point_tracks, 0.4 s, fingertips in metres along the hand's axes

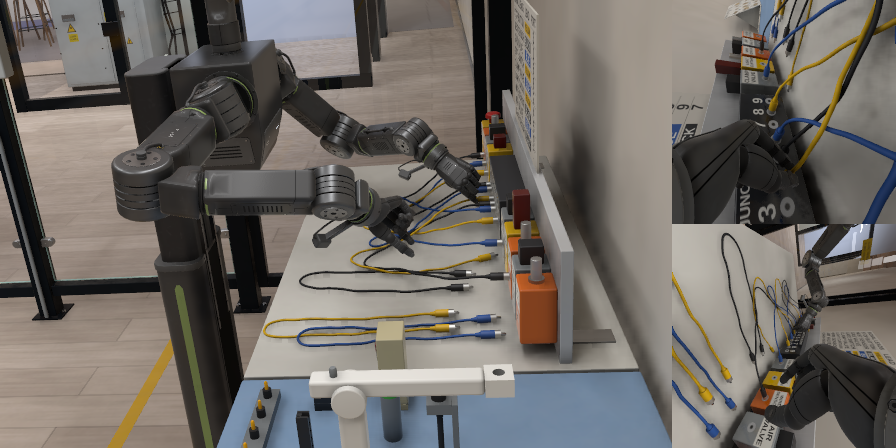R 123 36 1339, 72 66 22, 10 -42 90, 20, tips 13 17 105, 13 62 106, 5 37 62, -8 34 55, -18 32 50. L 317 -58 1803, 69 59 42, -29 -31 91, 0, tips 11 -28 106, 15 -41 105, 5 -38 52, -9 -36 47, -18 -35 43. Base. Camera 721, -10 -92 -38
0: (357.3, 196.8, 1.313)
1: (407.3, 249.3, 1.321)
2: (407.8, 239.0, 1.357)
3 thumb: (0.013, 0.017, 0.105)
4 index: (0.013, 0.062, 0.106)
5 middle: (0.005, 0.037, 0.062)
6 ring: (-0.008, 0.034, 0.055)
7 little: (-0.018, 0.032, 0.050)
10: (440.6, 165.1, 1.752)
11: (471.9, 196.5, 1.812)
12: (475.8, 199.0, 1.794)
13 thumb: (0.011, -0.028, 0.106)
14 index: (0.015, -0.041, 0.105)
15 middle: (0.005, -0.038, 0.052)
16 ring: (-0.009, -0.036, 0.047)
17 little: (-0.018, -0.035, 0.043)
base: (0.000, 0.000, 0.000)

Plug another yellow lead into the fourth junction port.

0: (359.0, 197.2, 1.313)
1: (408.8, 249.8, 1.322)
2: (409.3, 239.5, 1.357)
3 thumb: (0.012, 0.016, 0.104)
10: (437.0, 162.0, 1.778)
11: (472.2, 196.0, 1.816)
12: (473.5, 198.8, 1.797)
13 thumb: (0.014, -0.049, 0.099)
14 index: (0.017, -0.028, 0.099)
15 middle: (0.005, -0.038, 0.053)
16 ring: (-0.009, -0.037, 0.047)
